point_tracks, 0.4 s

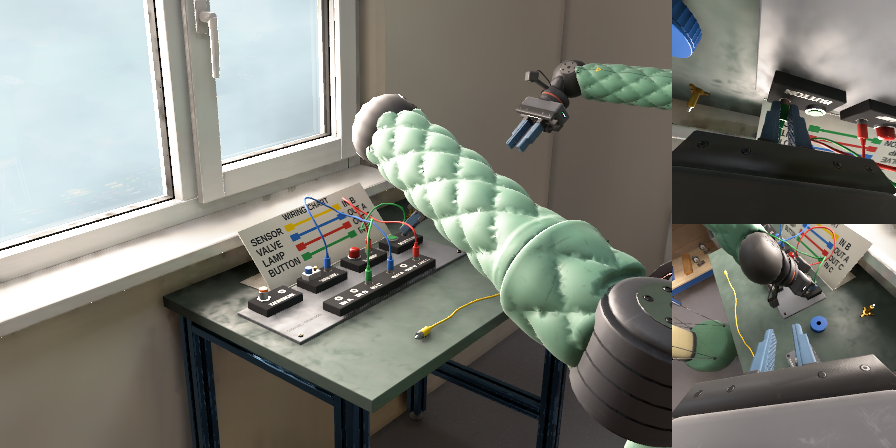R 417 -184 1681, -65 75 -14, -51 -30 81, 24. L 170 7 1716, -49 59 64, -61 29 -74, 12. Camera 666, -2 -93 -35
0: (547.8, 105.2, 1.698)
1: (523.1, 145.2, 1.664)
2: (509.4, 141.2, 1.699)
10: (437.4, 194.5, 1.639)
11: (403.9, 227.9, 1.704)
12: (411.2, 223.8, 1.728)

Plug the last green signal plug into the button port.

0: (548.2, 104.8, 1.697)
1: (523.4, 144.8, 1.663)
2: (509.7, 140.8, 1.698)
10: (437.0, 194.3, 1.639)
11: (402.0, 228.6, 1.699)
12: (412.6, 222.8, 1.733)
